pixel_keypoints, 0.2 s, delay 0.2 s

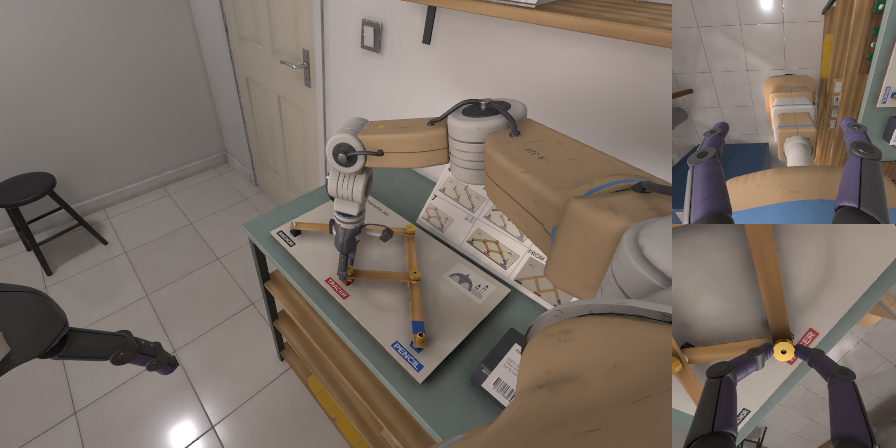R 26 99 743, 0 74 68, -30 64 -70, 20, tips 0 -19 146, 0 18 146. L -210 155 260, 0 75 67, 76 -43 48, 126, tips 0 75 146, 0 -74 147. Base. Head -40 42. Camera 640, 0 -74 -67

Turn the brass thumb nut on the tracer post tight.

R512507501516563486505566516t500506498i500492497 L127679500 E500500
